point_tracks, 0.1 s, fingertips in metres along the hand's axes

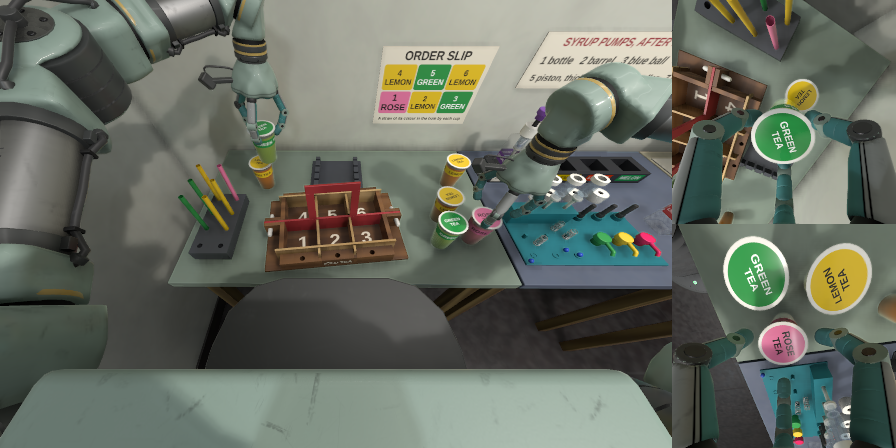R 358 -32 508, 0 59 81, 64 -62 45, 78, tips 0 -47 146, 41 24 147, -41 23 146. L -182 -226 548, -13 63 77, -84 -48 25, 53, tips 0 34 145, 30 -17 146, -30 -17 146. Base. Head 0 54. Camera 512, 0 -58 -81
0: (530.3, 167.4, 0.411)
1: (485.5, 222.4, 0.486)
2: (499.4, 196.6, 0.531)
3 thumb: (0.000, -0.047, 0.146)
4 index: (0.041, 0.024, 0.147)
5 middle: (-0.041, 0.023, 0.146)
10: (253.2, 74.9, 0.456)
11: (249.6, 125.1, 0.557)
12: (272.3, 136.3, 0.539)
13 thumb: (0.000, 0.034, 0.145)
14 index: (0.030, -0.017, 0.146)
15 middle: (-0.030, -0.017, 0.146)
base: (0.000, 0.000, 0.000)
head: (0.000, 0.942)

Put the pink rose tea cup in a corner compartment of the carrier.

0: (530.3, 167.4, 0.411)
1: (485.5, 222.5, 0.486)
2: (499.4, 196.6, 0.530)
3 thumb: (0.000, -0.046, 0.147)
5 middle: (-0.041, 0.024, 0.146)
10: (265.9, 79.0, 0.447)
11: (261.5, 132.7, 0.541)
12: (283.3, 138.9, 0.533)
13 thumb: (0.000, 0.026, 0.143)
14 index: (0.018, -0.010, 0.141)
15 middle: (-0.018, -0.011, 0.142)
